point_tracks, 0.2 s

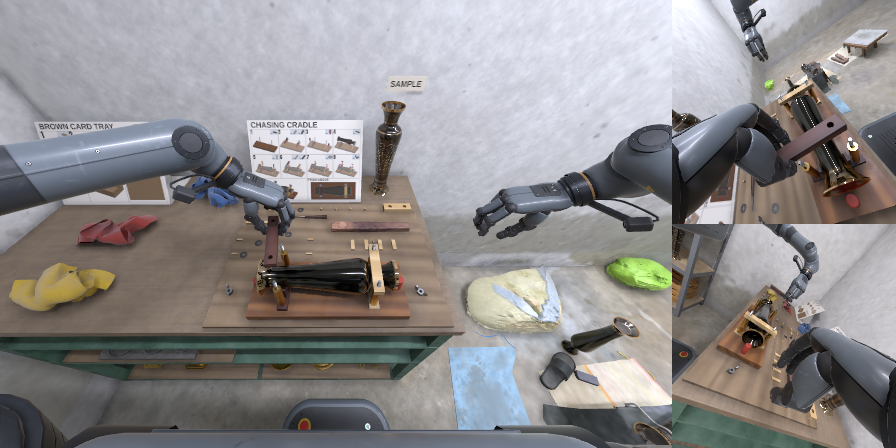R 353 16 503, -23 62 75, -96 -29 -6, 30, tips 17 24 123, 26 70 125, 6 70 125, -13 40 66. L -141 10 506, 1 73 68, -99 9 -8, 18, tips 17 -27 123, 25 -62 125, 6 -62 124, -13 -42 57. Base. Head 0 47. Camera 601, 0 -68 -73
0: (541.3, 191.0, 0.414)
1: (502.3, 233.1, 0.505)
2: (482.0, 226.8, 0.502)
3: (0.017, 0.024, 0.123)
4: (0.026, 0.070, 0.125)
5: (0.006, 0.070, 0.125)
6: (-0.013, 0.040, 0.066)
10: (260.1, 181.8, 0.424)
11: (264.1, 228.1, 0.504)
12: (281.2, 226.6, 0.507)
13: (0.017, -0.027, 0.123)
14: (0.025, -0.062, 0.125)
15: (0.006, -0.062, 0.124)
16: (-0.013, -0.042, 0.057)
base: (0.000, 0.000, 0.000)
head: (0.001, 0.821)

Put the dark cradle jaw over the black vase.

0: (541.3, 191.0, 0.414)
1: (502.3, 233.1, 0.505)
2: (481.9, 226.8, 0.502)
6: (-0.013, 0.041, 0.066)
10: (266.8, 193.3, 0.423)
11: (272.5, 237.5, 0.504)
12: (283.0, 237.5, 0.504)
13: (0.020, -0.052, 0.115)
14: (0.024, -0.048, 0.119)
15: (0.006, -0.050, 0.118)
